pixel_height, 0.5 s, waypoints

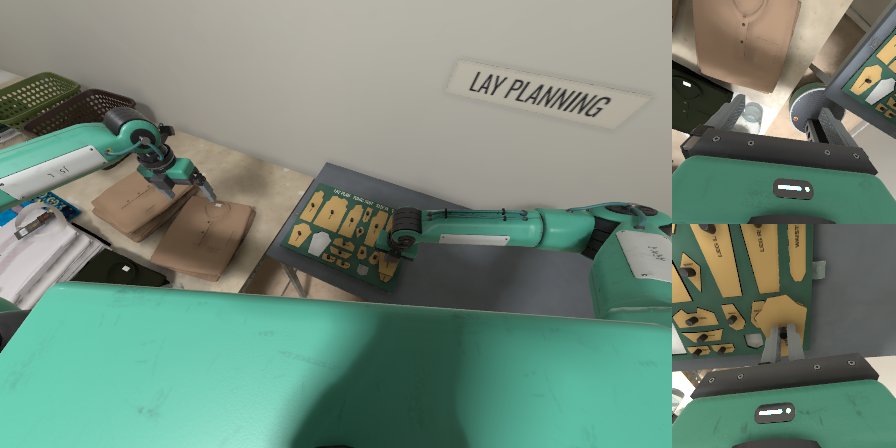R 172 672 276, 0 100 0, 94 0 -34, 10. L -406 497 392, 0 100 0, 100 0 -7, 110. Base. Camera 746, 0 86 52, 100 0 0

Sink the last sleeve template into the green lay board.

R330239069500508500490 L190195249 B500500500
